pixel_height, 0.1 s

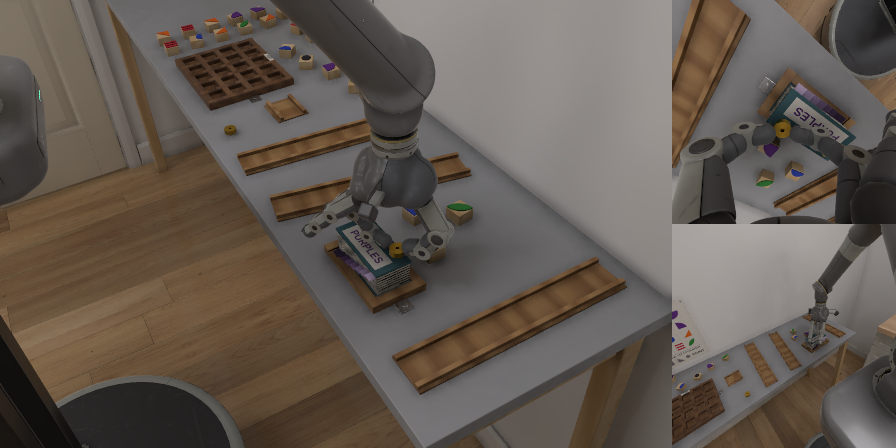R 43 652 690, 0 100 0, -88 1 47, 16, tips 0 -23 158, 30 126 155, 0 17 160, -30 124 158. Camera 723, -4 66 75, 100 7 0

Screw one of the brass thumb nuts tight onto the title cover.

R395246071500534500485t500513492i500500500m500479486r500502497
